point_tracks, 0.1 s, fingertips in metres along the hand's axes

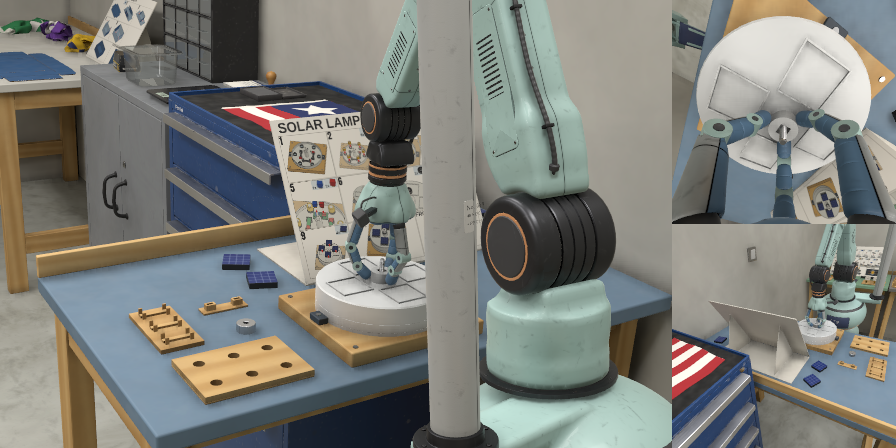R 73 74 1472, -4 94 33, -53 -30 79, 32, tips 0 -25 147, 21 12 147, -20 12 147. Base. Camera 655, 4 -94 -34
0: (385.0, 198.0, 1.432)
1: (390.1, 274.9, 1.451)
2: (371.4, 263.8, 1.492)
3 thumb: (0.000, -0.025, 0.147)
4 index: (0.021, 0.012, 0.147)
5 middle: (-0.020, 0.012, 0.147)
base: (0.000, 0.000, 0.000)

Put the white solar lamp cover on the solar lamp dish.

0: (385.6, 190.8, 1.428)
1: (393.2, 269.4, 1.442)
2: (369.9, 255.8, 1.494)
3 thumb: (0.000, -0.030, 0.146)
4 index: (0.026, 0.015, 0.147)
5 middle: (-0.024, 0.014, 0.146)
